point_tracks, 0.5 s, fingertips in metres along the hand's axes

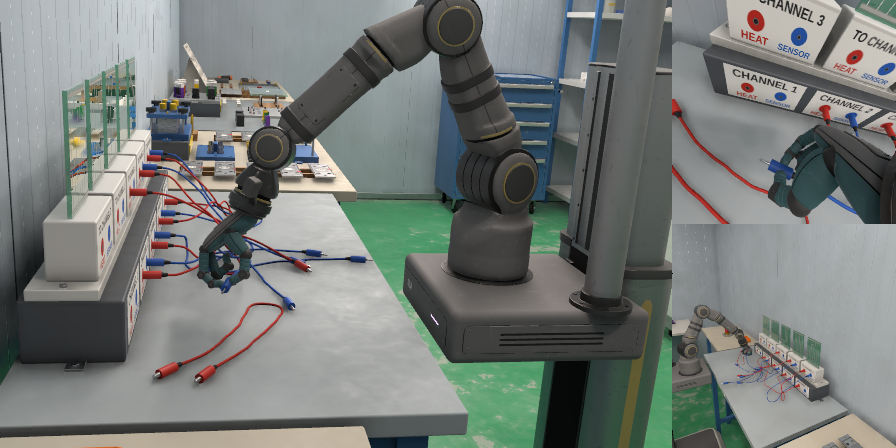R -158 95 1117, 20 97 -13, -92 23 32, 2, tips 14 29 90, 16 49 92, 6 38 53. Base. Camera 439, 5 -96 -26
0: (213.4, 208.5, 1.133)
1: (234.2, 285.9, 1.113)
2: (221.1, 288.9, 1.120)
3 thumb: (0.014, 0.029, 0.090)
4 index: (0.016, 0.049, 0.092)
5 middle: (0.006, 0.038, 0.053)
base: (0.000, 0.000, 0.000)

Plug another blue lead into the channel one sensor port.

0: (190.8, 211.2, 1.116)
1: (179.8, 292.4, 1.091)
2: (174.8, 291.9, 1.108)
3 thumb: (0.015, 0.043, 0.082)
4 index: (0.018, 0.036, 0.083)
5 middle: (0.006, 0.037, 0.053)
